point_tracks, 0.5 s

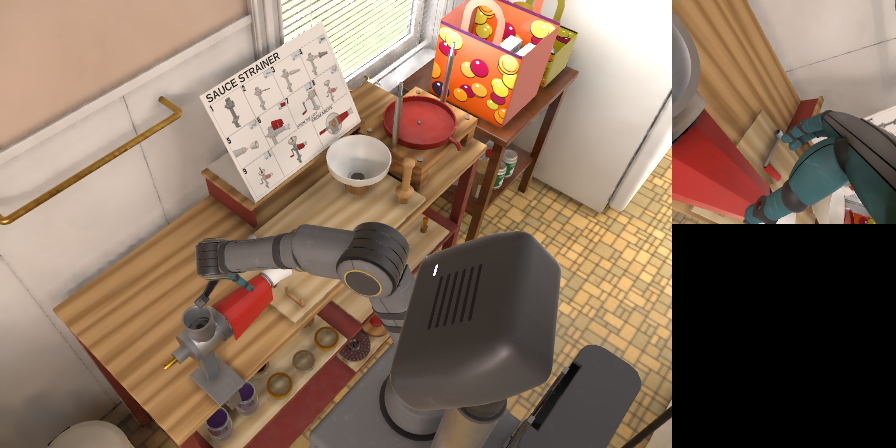R -203 106 1201, 40 49 77, -57 -52 63, 74, tips 12 -4 104, 17 82 105, 4 82 105. Base. Camera 1220, 1 -63 -78
0: (204.7, 247.3, 1.108)
1: (248.2, 287.2, 1.171)
2: (227.3, 261.2, 1.230)
3: (0.012, -0.004, 0.104)
4: (0.017, 0.082, 0.105)
5: (0.004, 0.082, 0.105)
base: (0.000, 0.000, 0.000)

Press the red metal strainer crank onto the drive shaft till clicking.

0: (227.0, 203.8, 1.179)
1: (245.1, 256.1, 1.239)
2: (249.0, 222.8, 1.299)
3: (0.012, -0.004, 0.105)
4: (0.017, 0.083, 0.105)
5: (0.004, 0.083, 0.105)
